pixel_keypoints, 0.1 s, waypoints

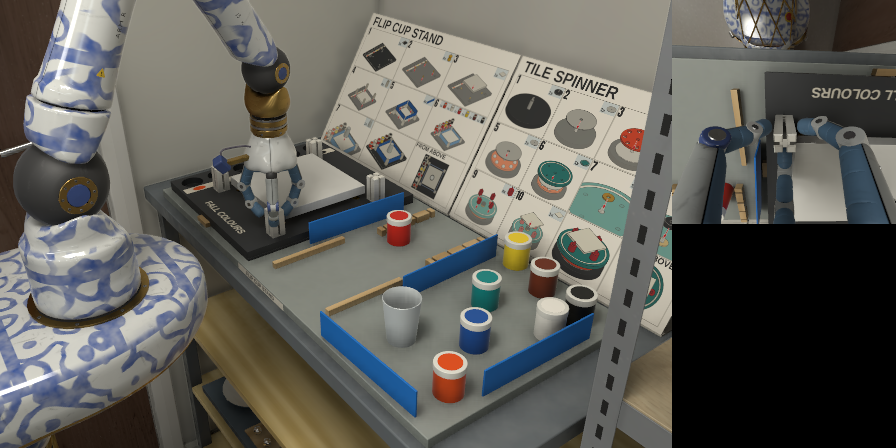R -107 -20 1193, 0 87 50, -10 -50 86, 33, tips 0 -24 146, 22 13 146, -19 12 145. Base. Camera 644, -3 -87 -49

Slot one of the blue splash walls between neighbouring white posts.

R432378497437487495436463499t500498501i500500500m497501501 B500500500
